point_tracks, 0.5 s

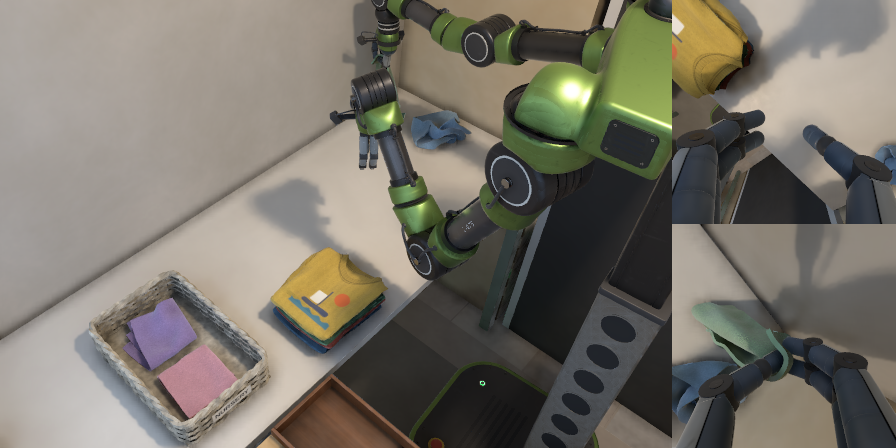R 130 -491 1874, -11 22 97, -23 -95 19, 0, tips 0 -5 142, 12 7 144, -12 7 144. L 70 -157 1464, -1 70 71, -3 -71 70, 37, tips 0 27 146, 12 -27 147, -12 -27 147. Base. Camera 2050, 1 -70 -72
0: (386.5, 36.2, 1.758)
1: (379.8, 59.7, 1.872)
2: (378.2, 53.6, 1.876)
3: (0.000, -0.005, 0.142)
4: (0.012, 0.007, 0.144)
5: (-0.012, 0.007, 0.144)
10: (367.8, 111.8, 1.378)
11: (364.7, 146.9, 1.484)
12: (366.3, 162.8, 1.444)
13: (0.000, 0.027, 0.146)
14: (0.012, -0.027, 0.147)
15: (-0.012, -0.027, 0.147)
base: (0.000, 0.000, 0.000)

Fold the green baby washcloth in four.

0: (386.6, 36.1, 1.757)
1: (379.8, 59.7, 1.872)
2: (378.2, 53.5, 1.876)
3: (0.000, 0.017, 0.128)
4: (0.012, -0.012, 0.134)
5: (-0.012, -0.009, 0.135)
15: (-0.012, -0.026, 0.147)
